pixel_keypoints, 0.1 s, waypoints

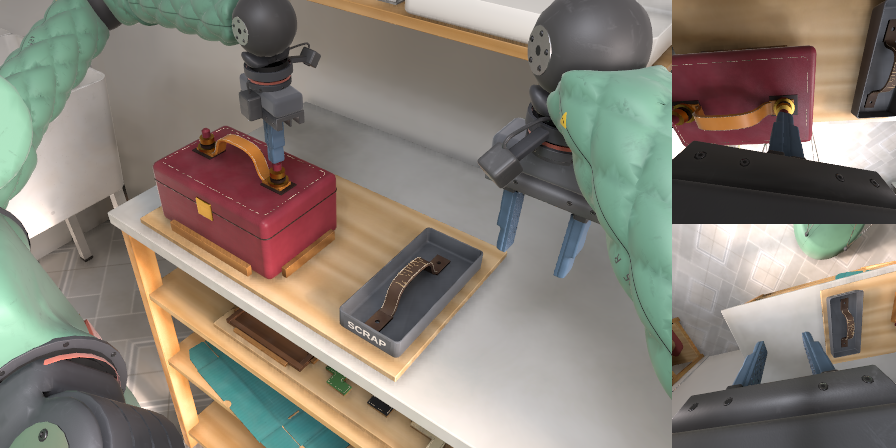R 196 25 598, 1 78 63, -77 -40 50, 50. L -95 -111 956, 1 78 63, 56 52 -65, 0. Camera 708, -1 -78 -63

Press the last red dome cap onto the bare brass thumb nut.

R724381500 L434307515444414513437406513
